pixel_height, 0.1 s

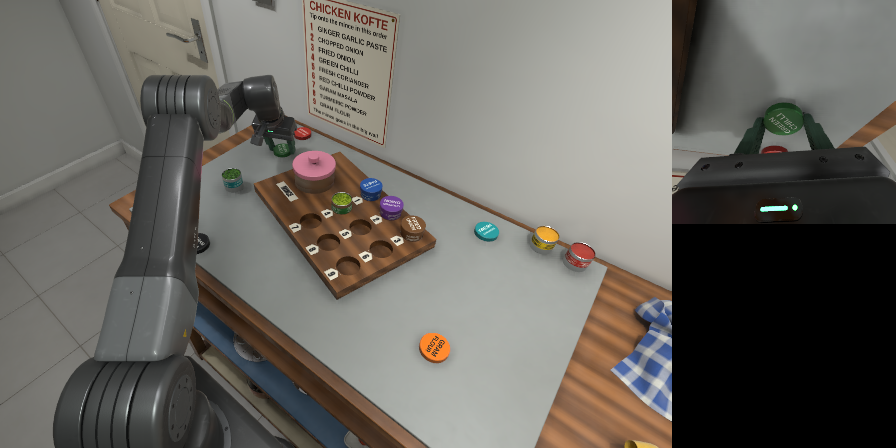R -157 673 975, 10 94 32, -96 0 27, 55. Base. Camera 701, 0 71 70, 100 0 0

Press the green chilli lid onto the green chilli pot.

R281145032500500500488 B500500500
